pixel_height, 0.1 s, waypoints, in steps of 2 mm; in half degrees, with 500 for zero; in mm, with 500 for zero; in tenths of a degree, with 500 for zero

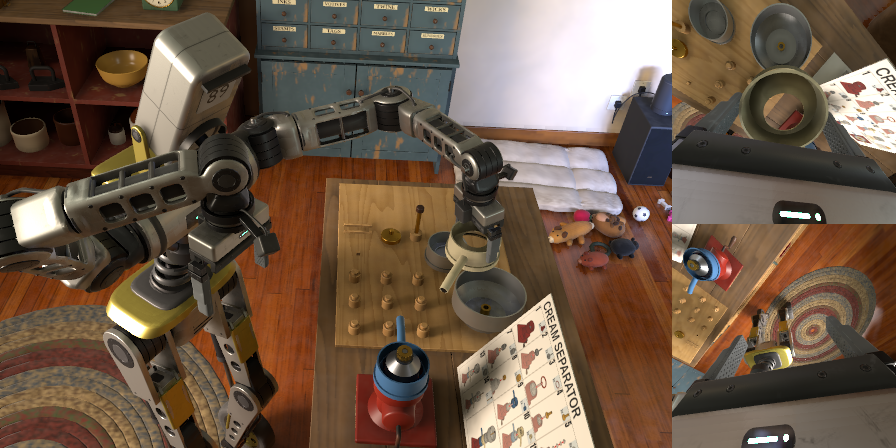R -119 706 675, 0 100 0, -57 0 -82, 110. L 327 928 1030, 13 99 7, 41 1 -91, 106. Base. Camera 2036, 3 66 75, 100 -4 0

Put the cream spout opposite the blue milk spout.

R233281665 L465263553499478500494 B500500500
